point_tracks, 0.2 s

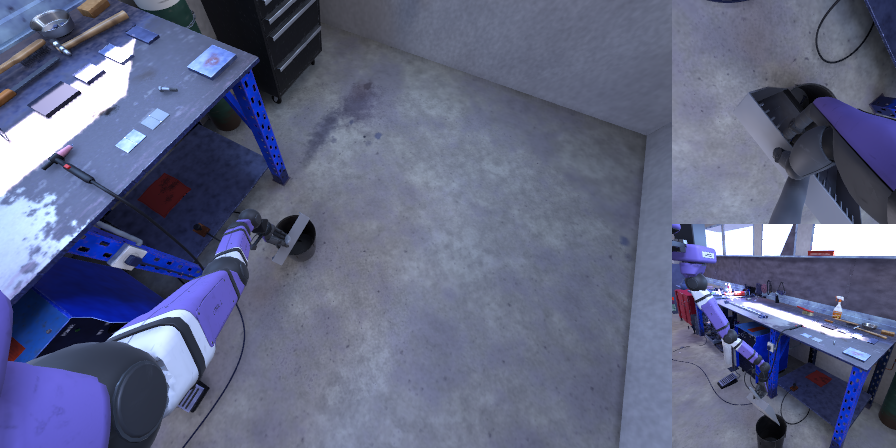R -221 94 1012, 76 45 48, -55 5 83, 0, tips 16 43 121, 21 57 122, 3 51 123, -12 49 117, -27 52 107. Base. Head 83 69. Camera 1497, 0 -36 -93
0: (259.8, 232.6, 0.955)
1: (285.5, 244.3, 1.004)
2: (283.8, 244.2, 1.020)
3: (0.016, 0.043, 0.121)
4: (0.021, 0.057, 0.122)
5: (0.003, 0.051, 0.123)
6: (-0.012, 0.049, 0.117)
7: (-0.027, 0.052, 0.107)
base: (0.000, 0.000, 0.000)
head: (1.452, 1.200)

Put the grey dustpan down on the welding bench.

0: (259.7, 232.4, 0.955)
1: (285.5, 244.1, 1.004)
2: (283.8, 244.0, 1.020)
3: (0.011, 0.074, 0.100)
4: (0.020, 0.043, 0.117)
5: (0.006, 0.034, 0.112)
6: (-0.011, 0.042, 0.114)
7: (-0.027, 0.053, 0.107)
